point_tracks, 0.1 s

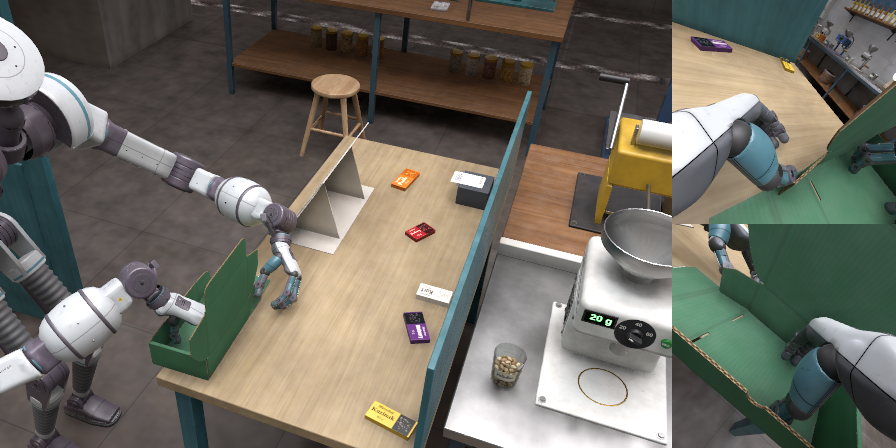R -379 312 1791, -2 79 61, 99 8 -8, 77, tips 18 8 153, 30 106 155, 6 106 155. L -197 211 1911, -53 82 -21, -83 -45 34, 42, tips 22 -27 153, 29 -89 154, 6 -89 154. Base. Camera 2135, 3 -80 -60
0: (189.6, 306.4, 1.718)
1: (177.1, 336.5, 1.795)
2: (212.3, 340.0, 1.787)
3: (0.018, 0.008, 0.153)
4: (0.030, 0.106, 0.155)
5: (0.006, 0.106, 0.155)
10: (289.5, 261.5, 1.936)
11: (258.4, 291.0, 1.921)
12: (275.4, 301.4, 1.901)
13: (0.022, -0.027, 0.153)
14: (0.029, -0.089, 0.154)
15: (0.006, -0.089, 0.154)
base: (0.000, 0.000, 0.000)

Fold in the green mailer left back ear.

0: (189.4, 308.8, 1.722)
1: (176.9, 338.9, 1.799)
2: (212.2, 342.2, 1.791)
3: (0.018, 0.009, 0.153)
5: (0.006, 0.105, 0.155)
10: (283.5, 267.6, 1.930)
11: (249.4, 294.0, 1.912)
12: (265.2, 305.7, 1.887)
14: (0.029, -0.090, 0.155)
15: (0.006, -0.090, 0.154)
